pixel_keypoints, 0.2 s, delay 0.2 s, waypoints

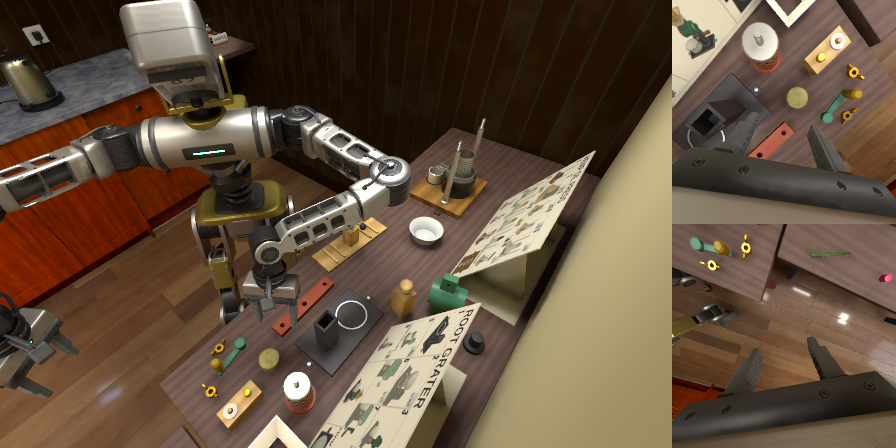R -498 261 607, 4 69 72, -10 72 -69, 63. L -135 216 773, 0 84 54, -99 -6 10, 69. Base. Camera 846, -4 -69 -72

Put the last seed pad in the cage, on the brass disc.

R174671500237683500206753500 L422630544411684533448684543 B500500501
